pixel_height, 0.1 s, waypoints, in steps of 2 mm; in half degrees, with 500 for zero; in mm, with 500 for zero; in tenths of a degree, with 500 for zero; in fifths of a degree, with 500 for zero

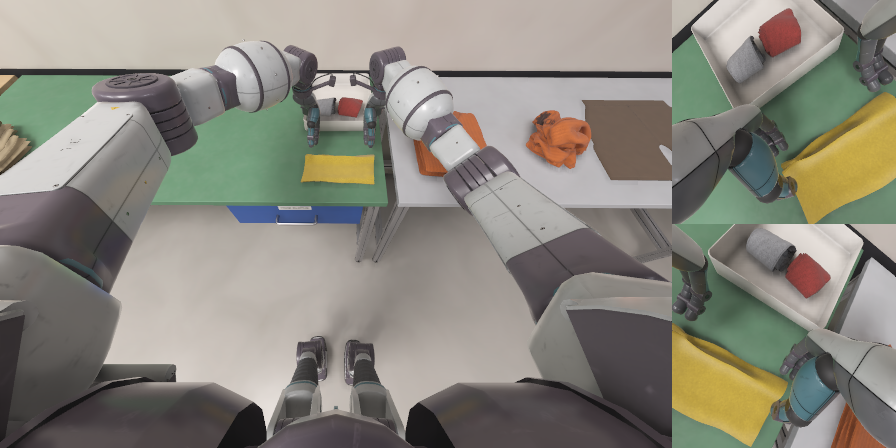R 128 631 678, -2 80 -59, 3 59 80, 49, tips 21 23 153, 30 93 154, 6 93 154. L -89 633 681, -3 80 -60, -3 -60 -80, 49, tips 21 -23 153, 30 -93 155, 6 -93 155. Base. Head 0 63. Camera 1514, 0 89 46, 100 0 0

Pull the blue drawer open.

R369138447511500500501t500500500i500500500m500500500 L311137446511499499501t500501500i500500500m500500500 B500500500
